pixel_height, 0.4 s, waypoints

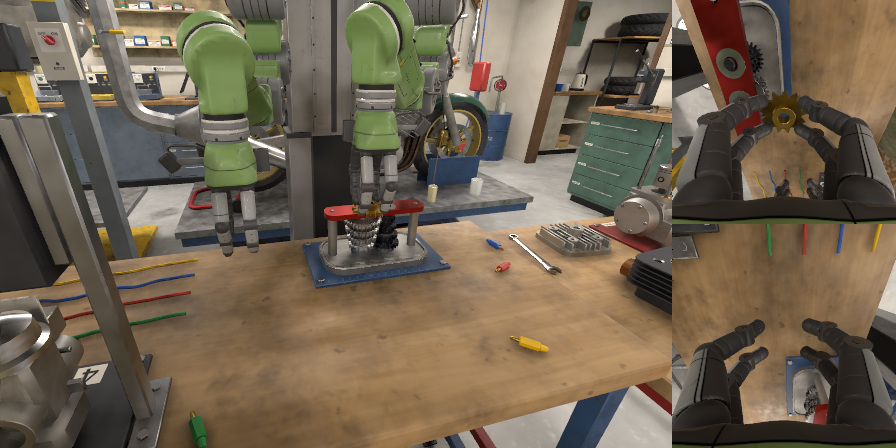R -147 242 458, 0 100 0, -24 0 97, 40, tips 19 -28 146, 18 28 147, -18 28 146, -18 -28 147. L 59 211 530, 0 100 -1, 16 -1 -99, 32, tips 18 23 146, 18 -25 146, -18 -22 146, -18 21 146. Base. Camera 363, 0 43 90, 100 0 0

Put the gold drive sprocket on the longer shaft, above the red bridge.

R240235121500500500500t500500500i500500500m500499500r500501500 L363180169501516500485t500480492i500529488m500528487r500472487 B500500500
